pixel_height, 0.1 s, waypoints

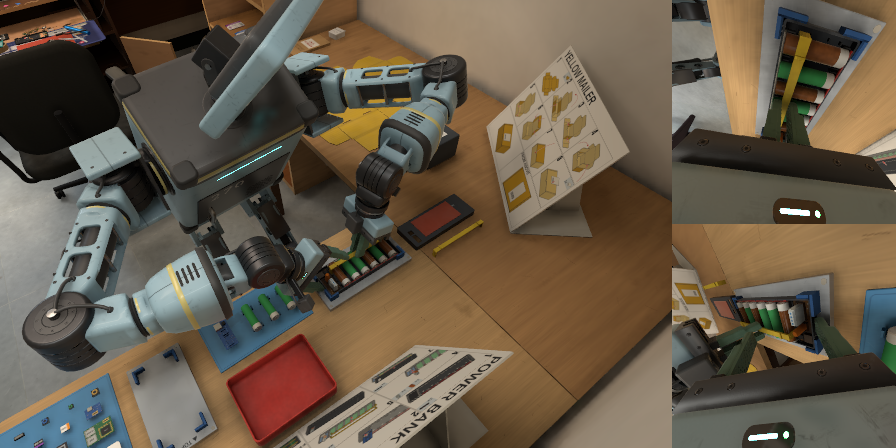R -40 746 493, 56 74 38, -61 68 -41, 82. L 21 753 555, -21 97 -13, 57 1 -82, 9. Base. Camera 802, -3 77 64, 100 4 0

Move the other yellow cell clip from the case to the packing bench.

R335267053504498495498 L358247054501500501498 B500500499
